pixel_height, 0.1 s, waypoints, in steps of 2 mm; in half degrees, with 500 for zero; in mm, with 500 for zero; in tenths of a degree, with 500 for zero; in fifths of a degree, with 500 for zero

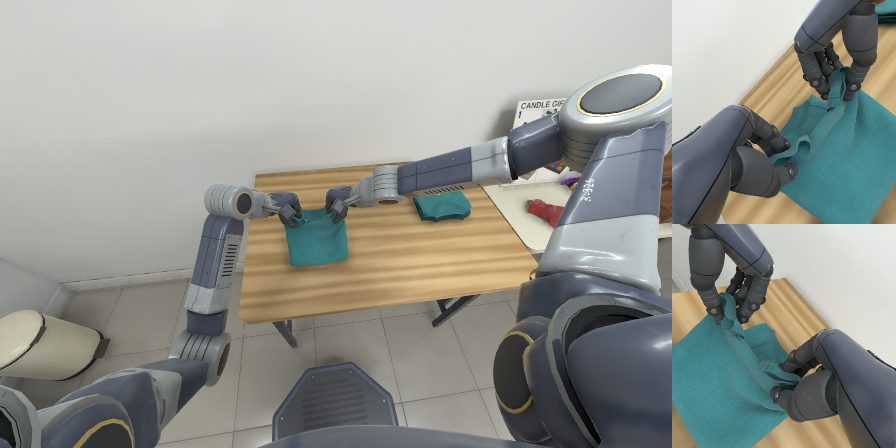R -4 521 425, -16 99 -4, -58 -6 81, 0, tips 17 41 123, 21 56 126, 4 56 125, -13 50 122, -28 51 109. L -119 520 410, 16 99 1, -34 6 -94, 2, tips 16 -40 124, 20 -57 126, 4 -56 125, -13 -52 122, -28 -53 109. Base. Head -8 52. Camera 1439, 0 79 61, 100 0 0

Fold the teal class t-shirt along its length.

R334215454500500500499t503533482i498478490m500489495r500499499l500500500 L295219455500500500498t501483494i499512496m500504498r501501500l500500500 B500500500 E503500
